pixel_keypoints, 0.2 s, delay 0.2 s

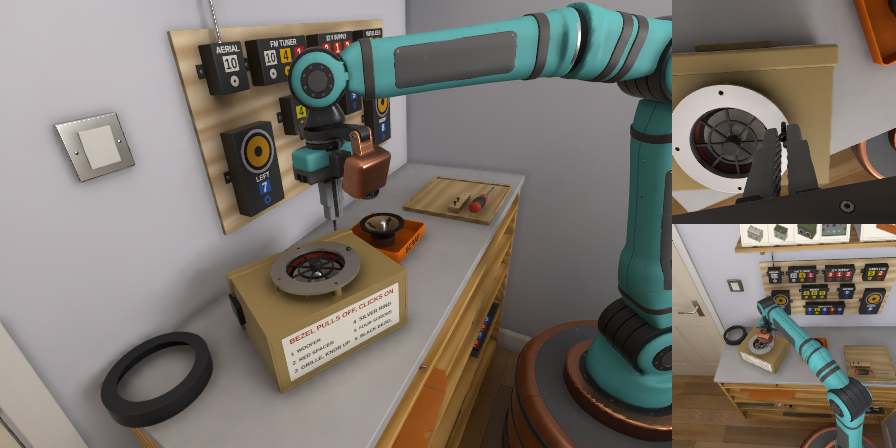R -5 -23 640, 10 88 46, 75 -37 54, 7. Camera 1301, -10 -88 -46

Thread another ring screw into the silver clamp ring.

R432405358444518367448509375
